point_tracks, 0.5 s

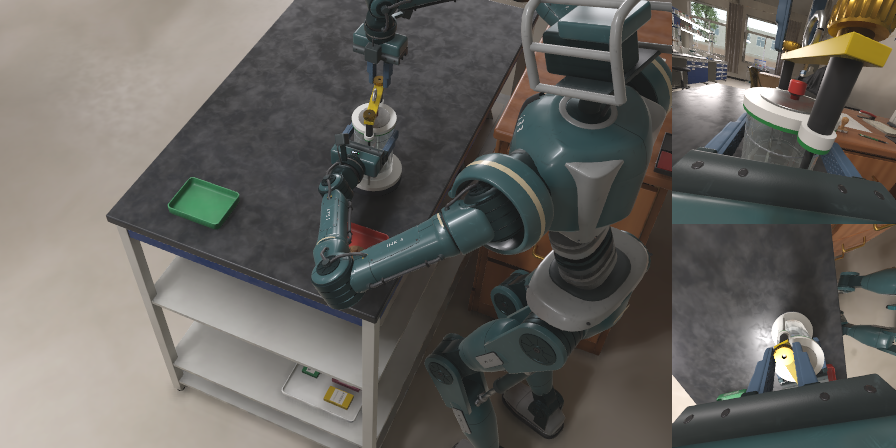R 98 -325 1810, 3 65 76, 88 35 -33, 25. L 89 -216 1855, 43 -70 57, 90 31 -30, 89. Base. Camera 1415, -3 -65 -76
0: (379.3, 33.9, 1.719)
1: (369.9, 75.4, 1.817)
2: (387.7, 81.2, 1.802)
10: (351.9, 163.6, 1.787)
11: (395.6, 135.6, 1.839)
12: (352.1, 122.6, 1.872)
base: (0.000, 0.000, 0.000)

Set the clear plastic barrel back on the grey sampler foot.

0: (379.0, 34.4, 1.718)
1: (367.6, 74.4, 1.820)
2: (390.5, 83.2, 1.797)
10: (352.0, 163.8, 1.787)
11: (393.6, 135.3, 1.841)
12: (353.7, 123.6, 1.871)
